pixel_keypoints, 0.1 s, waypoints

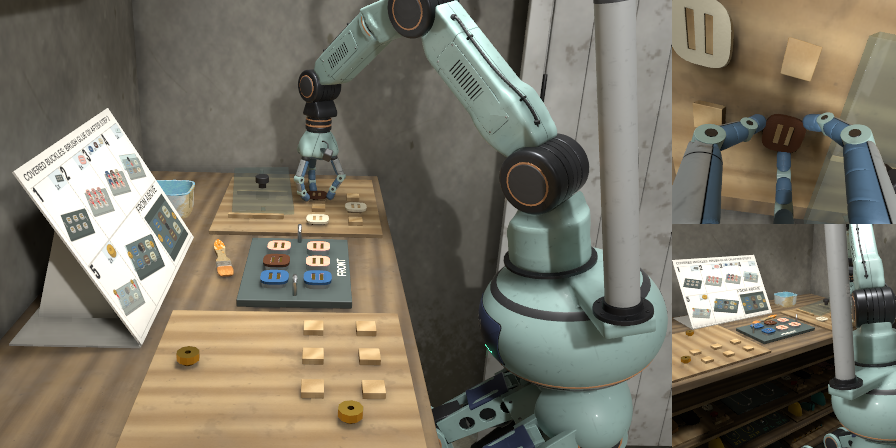R -46 -75 1634, -4 93 36, -97 -12 22, 49, tips 0 -32 147, 28 17 147, -29 16 147. Base. Camera 539, 3 -93 -36

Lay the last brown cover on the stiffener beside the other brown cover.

R481378500491454502470450499t500509497i489493496m512494496 B500500500
